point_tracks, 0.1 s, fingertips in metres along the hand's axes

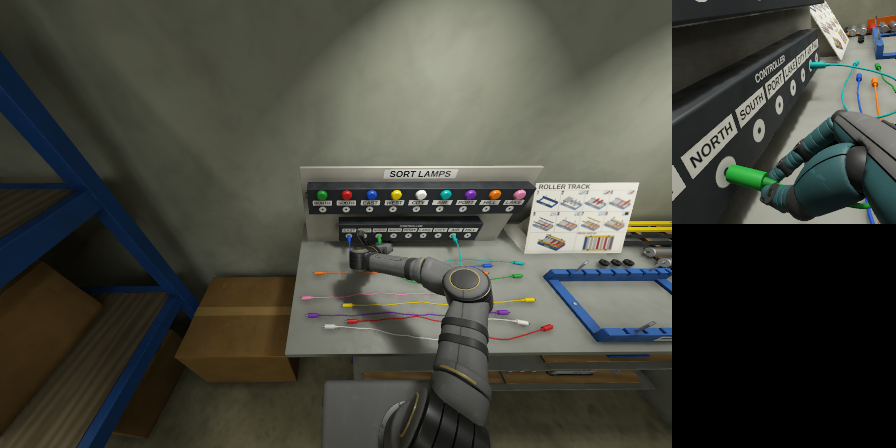R 179 82 900, -1 -10 100, 100 0 1, 0, tips 12 31 104, 13 46 106, 6 37 56. Base. Head 0 42. Camera 741, 0 -75 -66
0: (386.6, 249.8, 0.781)
1: (377.0, 243.4, 0.900)
2: (382.0, 243.4, 0.900)
3 thumb: (0.012, 0.031, 0.104)
4 index: (0.013, 0.046, 0.106)
5 middle: (0.006, 0.037, 0.056)
base: (0.000, 0.000, 0.000)
head: (0.001, 0.725)

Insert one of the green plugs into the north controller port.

0: (385.9, 247.8, 0.787)
1: (376.4, 241.7, 0.906)
2: (381.4, 241.6, 0.906)
3 thumb: (0.013, 0.033, 0.104)
4 index: (0.014, 0.043, 0.105)
5 middle: (0.006, 0.037, 0.058)
